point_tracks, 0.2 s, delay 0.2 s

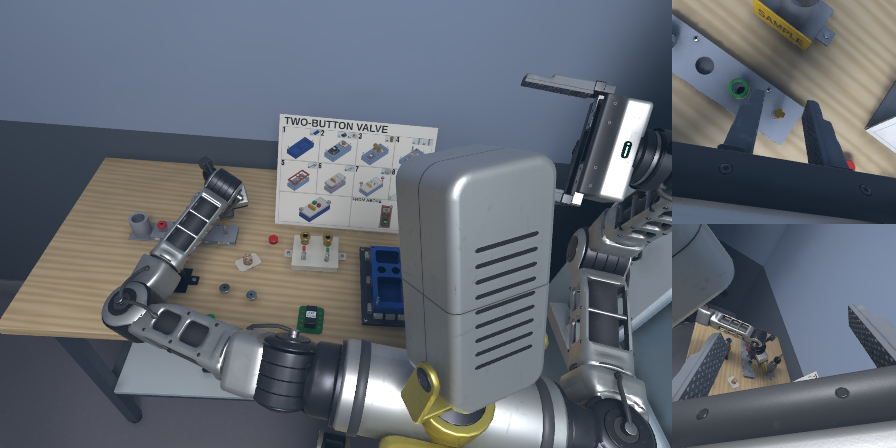R 217 -109 482, -95 -25 16, 24 -97 -8, 110. L -290 -38 1033, -28 18 94, 92 -23 32, 36. Base. Camera 856, 8 -68 -73
0: (626.9, 154.4, 0.462)
1: (503.3, 184.8, 0.487)
2: (534.2, 76.7, 0.476)
10: (221.9, 196.5, 0.920)
11: (231.8, 205.7, 1.042)
12: (209.6, 210.5, 1.024)
base: (0.000, 0.000, 0.000)

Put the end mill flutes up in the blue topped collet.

0: (626.4, 154.3, 0.463)
1: (502.9, 184.7, 0.487)
2: (533.8, 76.6, 0.476)
10: (223.9, 210.1, 0.949)
11: (233.3, 217.4, 1.071)
12: (211.7, 222.3, 1.053)
